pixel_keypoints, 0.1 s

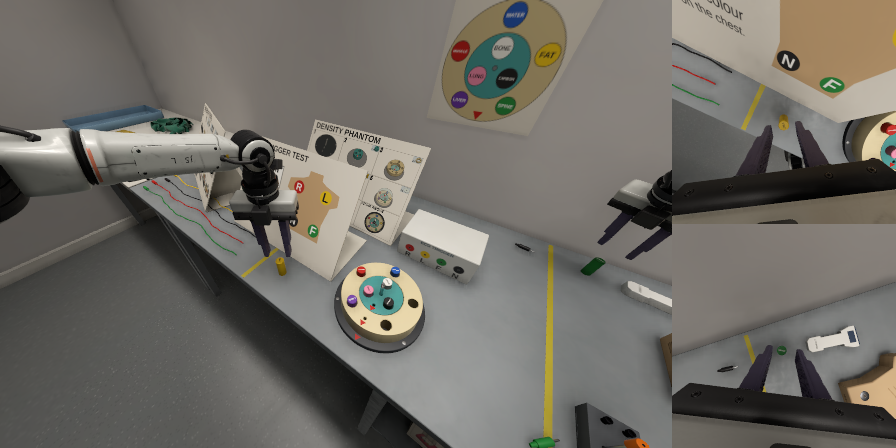R 686 54 543, 32 60 73, 44 59 -68, 42. L -147 67 564, 0 75 66, 100 1 -1, 42. Base. Head 0 41. Camera 513, 0 -75 -66

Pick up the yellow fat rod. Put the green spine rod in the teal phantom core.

R808493535759524530791549532 L432482500453538500429538500 B500500500 E499501
